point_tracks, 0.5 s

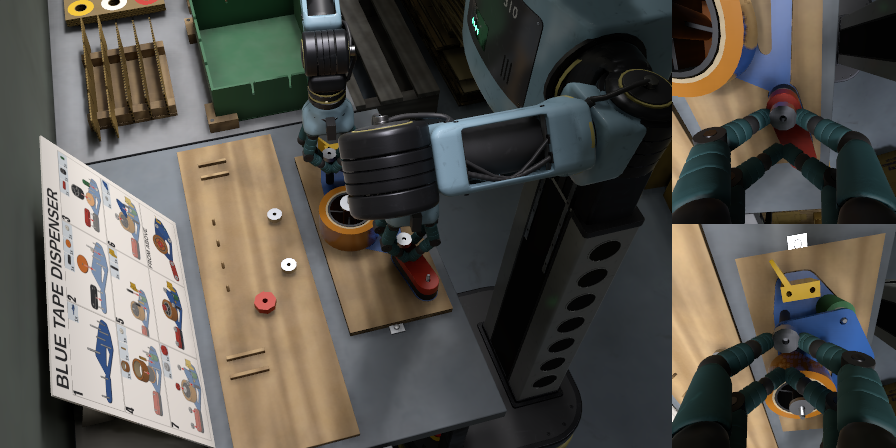R -11 -109 1310, 2 67 74, 99 -11 7, 18, tips 19 -15 131, 19 19 131, -19 6 128, -19 -4 128. L 114 37 1228, 2 67 74, 99 -11 7, 18, tips 19 16 131, 19 -18 131, -19 -6 128, -19 5 128. Base. Camera 1063, -1 -61 -79
0: (326.5, 104.3, 1.221)
1: (317.6, 160.4, 1.308)
2: (339.6, 158.1, 1.311)
3: (0.019, -0.015, 0.131)
4: (0.019, 0.019, 0.131)
5: (-0.019, 0.006, 0.128)
6: (-0.019, -0.004, 0.128)
10: (410.1, 194.0, 1.138)
11: (417.6, 244.7, 1.229)
12: (394.3, 247.4, 1.226)
13: (0.019, 0.016, 0.131)
14: (0.019, -0.018, 0.131)
15: (-0.019, -0.006, 0.128)
16: (-0.019, 0.005, 0.128)
base: (0.000, 0.000, 0.000)

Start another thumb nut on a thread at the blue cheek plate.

0: (321.3, 101.2, 1.226)
1: (315.0, 149.7, 1.324)
2: (320.8, 158.5, 1.312)
3: (0.019, 0.002, 0.124)
4: (0.019, -0.009, 0.119)
5: (-0.019, -0.007, 0.120)
6: (-0.019, 0.009, 0.120)
10: (402.8, 192.2, 1.143)
11: (395.9, 247.0, 1.228)
12: (389.1, 236.7, 1.241)
13: (0.019, 0.000, 0.124)
14: (0.018, 0.009, 0.118)
15: (-0.019, 0.007, 0.120)
16: (-0.019, -0.008, 0.121)
